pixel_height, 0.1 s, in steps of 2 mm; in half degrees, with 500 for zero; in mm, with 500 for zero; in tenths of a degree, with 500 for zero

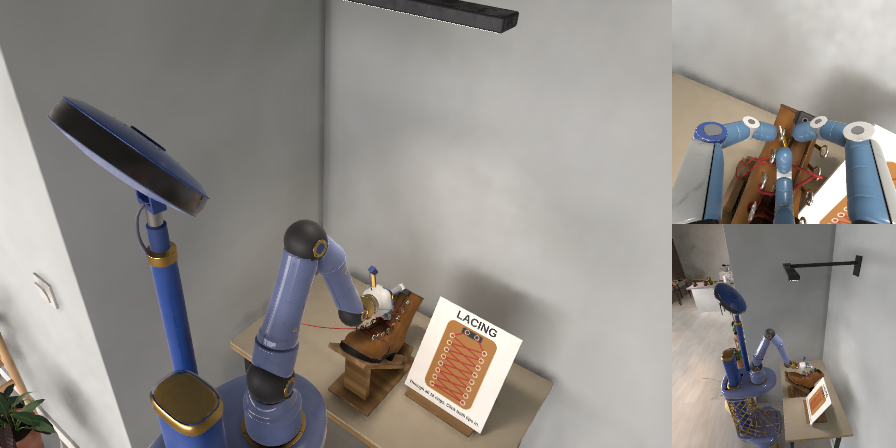R 193 1119 1234, 51 41 76, 79 14 -60, 21, tips 0 -18 133, 16 10 132, -16 9 129. Base. Camera 2174, 1 57 82, 100 -2 0

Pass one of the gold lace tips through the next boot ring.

R390293529500500500502t500500500i499500500m497501503 B500500500
